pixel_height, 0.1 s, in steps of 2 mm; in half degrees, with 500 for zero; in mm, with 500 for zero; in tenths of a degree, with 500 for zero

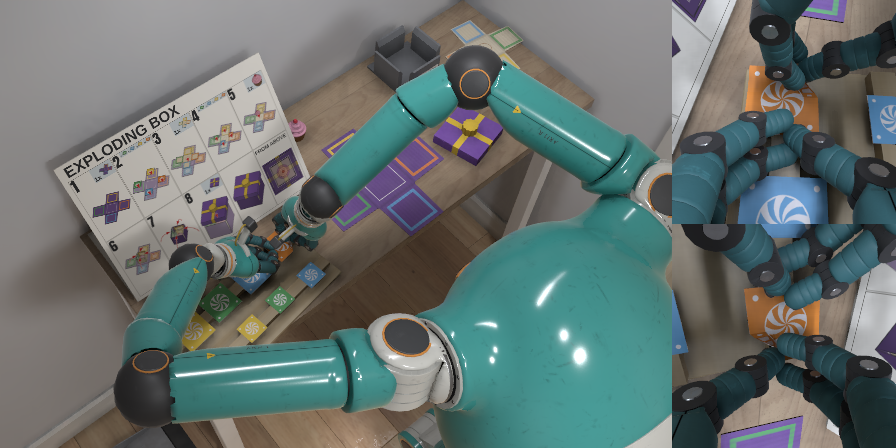R -87 1192 709, -27 93 25, -70 -37 61, 0, tips 0 -8 146, 12 4 146, -12 2 145. L -131 1202 675, 44 73 52, 75 1 -66, 0, tips 0 8 145, 12 -2 146, -12 2 140. Base. Camera 2021, 0 85 52, 100 0 0

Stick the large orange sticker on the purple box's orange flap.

R291230419500500500500t500530481i500480488m500482489 L268259401498501500500t500498499i500500500m500494505 B500500500
